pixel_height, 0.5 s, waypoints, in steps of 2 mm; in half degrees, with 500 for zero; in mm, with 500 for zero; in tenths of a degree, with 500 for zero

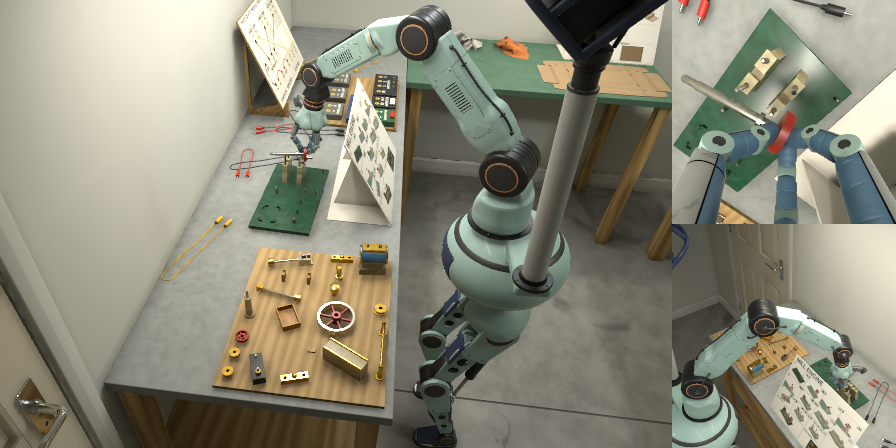R -67 854 1363, -14 99 3, 99 14 5, 5, tips 0 -14 146, 6 7 143, -5 7 144. Base. Camera 1853, 2 65 76, 100 -3 0

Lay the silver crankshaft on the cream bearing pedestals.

R306152487497525501495t500517490i488490491m513489490 B500500500
